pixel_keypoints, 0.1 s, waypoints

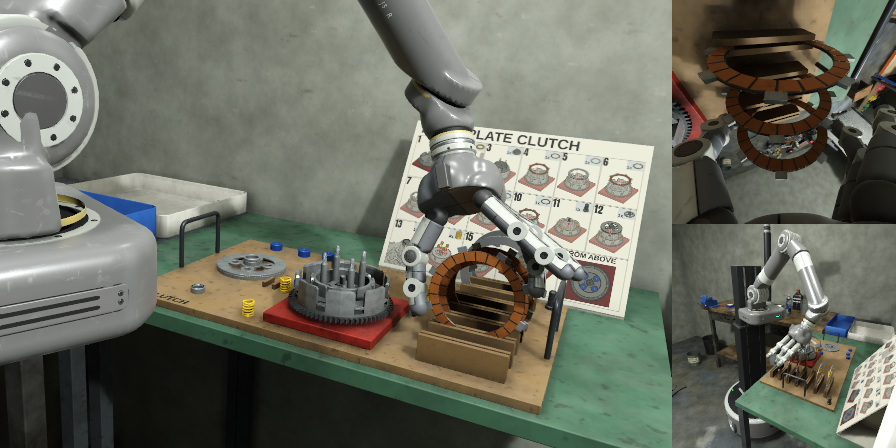R 175 83 761, 10 96 -25, 86 -21 -47, 129, tips 0 -79 176, 30 117 163, 0 74 179, -30 113 167. Camera 360, 7 -96 -25

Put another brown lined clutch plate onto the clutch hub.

R625434493589583488693554496t500504500i500494505m500494501r500501499
